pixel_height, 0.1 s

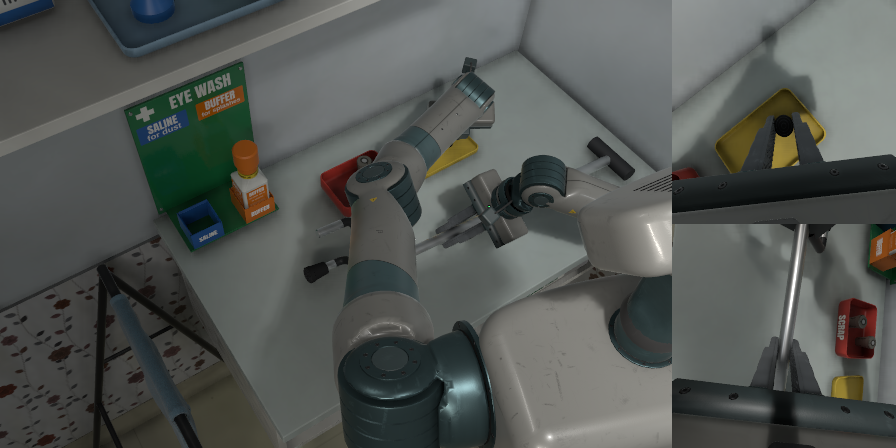R 211 1169 809, -49 85 17, -44 -41 80, 18. L 245 1194 1098, 0 89 46, 100 0 0, 26. Base. Camera 1227, 0 81 58, 100 0 0

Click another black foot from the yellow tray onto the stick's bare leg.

R447234061501500499482 L449124063500498498498 B500500500
